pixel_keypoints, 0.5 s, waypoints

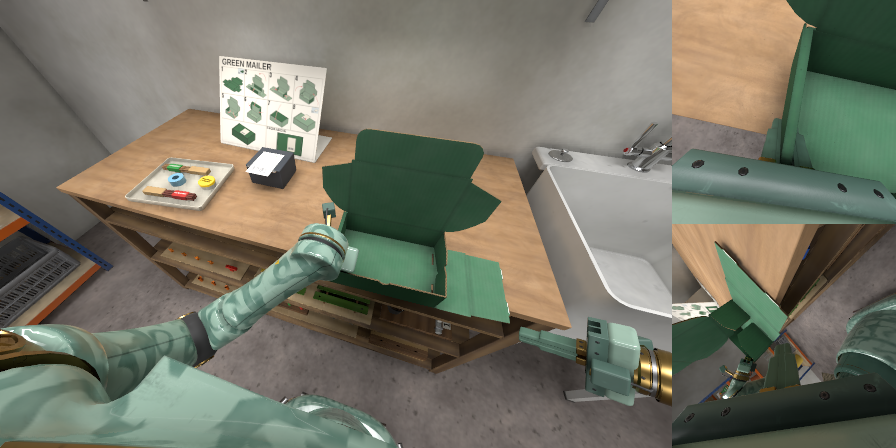R 358 209 418, -68 -2 73, 23 94 24, 0. L -1 75 552, 11 15 98, 96 24 -15, 9. Base. Head 17 50. Camera 1296, 0 -64 -77

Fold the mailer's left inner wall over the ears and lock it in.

R748725657668656629667662642 L492544502502546504495543500 B500500500
